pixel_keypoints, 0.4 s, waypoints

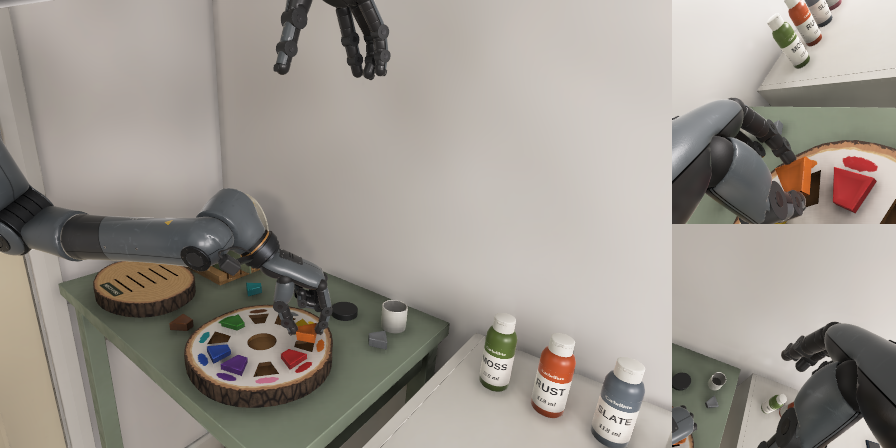R -13 -198 529, -3 94 33, 83 -16 53, 96, tips 17 -13 122, 29 106 123, 6 107 125, -18 107 121. L -49 167 705, 6 95 32, -99 10 -13, 14, tips 16 -24 124, 25 -66 125, 6 -44 64, -13 -42 56. Camera 453, 3 -94 -33

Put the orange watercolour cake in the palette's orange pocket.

R490116499t500500500 L463560503463659504474657501t502488498i499510497m500500500r500500500
